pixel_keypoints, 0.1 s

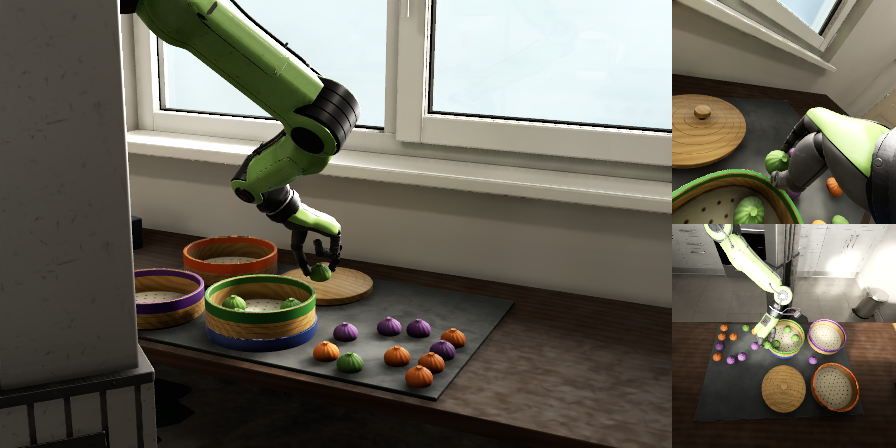R -29 78 1704, 6 92 40, 96 -16 23, 19, tips 15 23 124, 15 69 126, 6 44 66, -10 41 60. Camera 668, 1 -96 -28

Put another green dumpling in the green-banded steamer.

R456472502452565502465563498t501506500i500495499m500500500r500501499
